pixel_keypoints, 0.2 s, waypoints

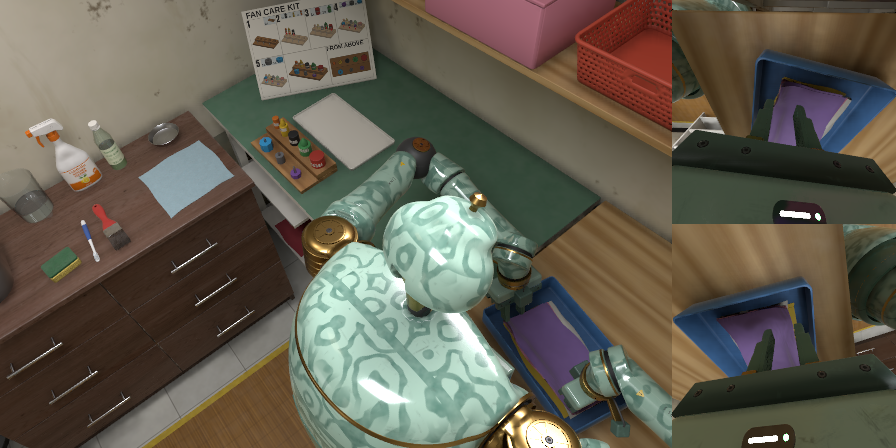R 493 354 1108, 9 50 86, -90 40 -14, 29. L 404 201 1241, 21 70 68, 90 -41 14, 28. Base. Camera 1237, -14 -60 -79

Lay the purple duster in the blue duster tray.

R763726478757737481730759479 L675567483687609485662627483 B500500500
